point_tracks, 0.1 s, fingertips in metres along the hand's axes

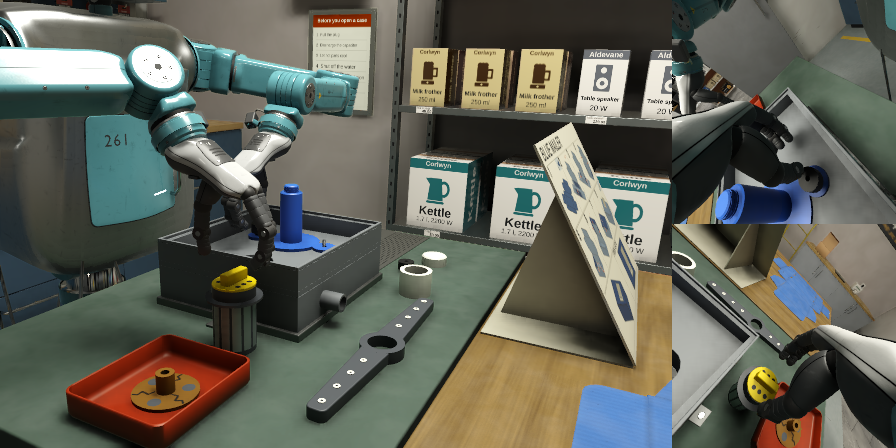R -127 33 691, -3 96 27, 89 15 -44, 68, tips 15 5 124, 23 88 126, 6 88 125. L -141 -11 919, -3 96 27, 46 -22 86, 33, tips 17 -25 124, 24 -72 125, 6 -73 125. Base. Camera 348, 3 -96 -26
0: (228.5, 151.7, 0.659)
1: (202.5, 243.9, 0.711)
2: (260.6, 256.0, 0.672)
3 thumb: (0.015, 0.005, 0.124)
4 index: (0.023, 0.088, 0.126)
5 middle: (0.006, 0.088, 0.125)
10: (246.9, 142.1, 0.887)
11: (257.6, 212.9, 0.941)
12: (238.2, 219.9, 0.896)
13 thumb: (0.017, -0.025, 0.124)
14 index: (0.024, -0.072, 0.125)
15 middle: (0.006, -0.073, 0.125)
base: (0.000, 0.000, 0.000)

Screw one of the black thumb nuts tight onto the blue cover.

0: (228.8, 151.7, 0.660)
1: (202.7, 243.9, 0.711)
2: (260.7, 256.0, 0.672)
10: (254.8, 141.5, 0.909)
11: (265.2, 210.5, 0.965)
12: (245.4, 217.6, 0.917)
13 thumb: (0.016, -0.022, 0.125)
15 middle: (0.006, -0.072, 0.125)
